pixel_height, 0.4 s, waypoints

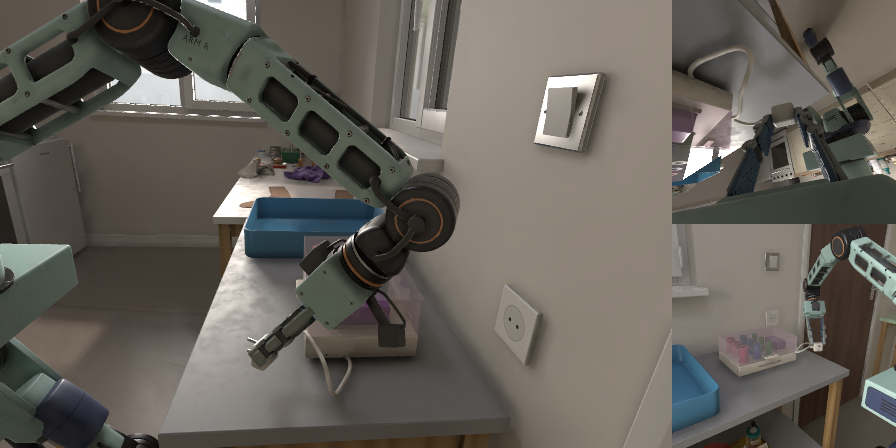R -68 319 423, -57 78 26, -43 -2 -90, 39. Base. Camera 415, 2 32 95, 100 -5 0

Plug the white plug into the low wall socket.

R303328117499556514491 B500500500
